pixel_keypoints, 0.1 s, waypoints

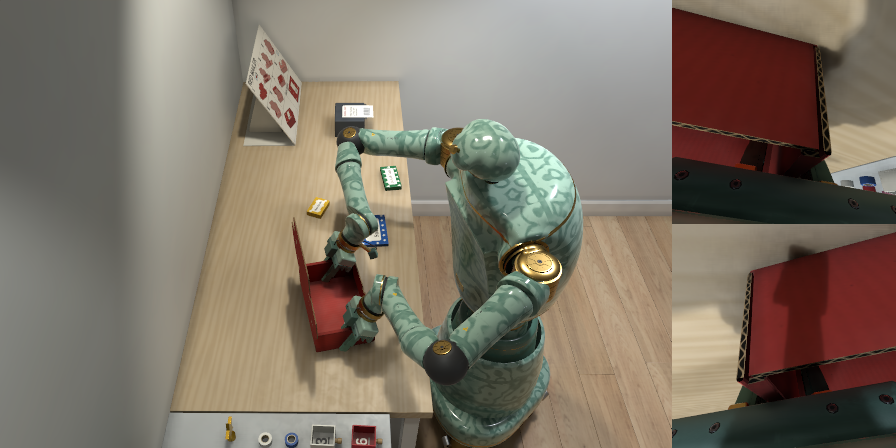R -32 143 1785, -49 69 53, 21 69 -69, 30. L 19 309 1617, -49 69 53, 21 69 -70, 30. Base. Camera 1389, -2 -71 -71

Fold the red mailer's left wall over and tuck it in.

R509531502487562501490581501 L530631501508684501504661501 B500500500
